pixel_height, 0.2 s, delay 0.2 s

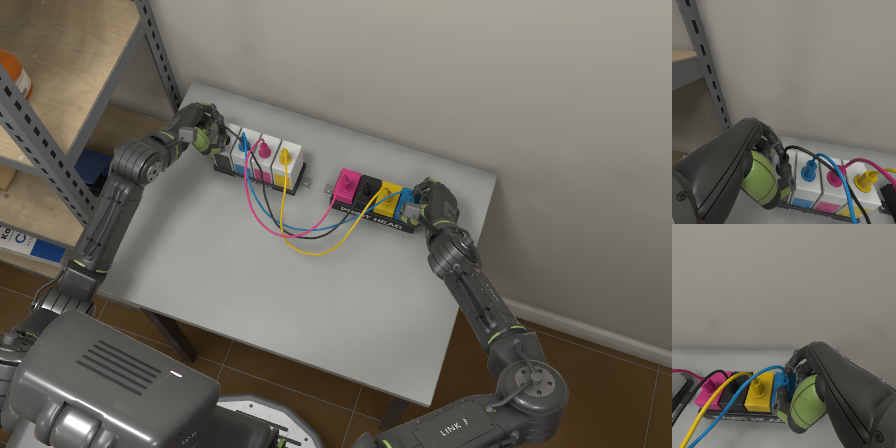R 153 1302 578, -52 77 36, 55 -2 84, 4, tips 18 33 106, 19 58 108, 7 45 62, -11 44 56, -22 42 51. L -197 1261 699, 64 76 12, 12 5 -99, 4, tips 18 -33 106, 18 -58 108, 7 -45 63, -10 -43 56, -22 -42 51. Base. Camera 1378, 1 93 38, 100 -1 0

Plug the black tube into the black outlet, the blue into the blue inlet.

R407201073500500500496t502521486i504478483m500500501r500499501l501499501 L224134114500500500496t499491495i502513492m500500501r500500500l500500500 B500500500
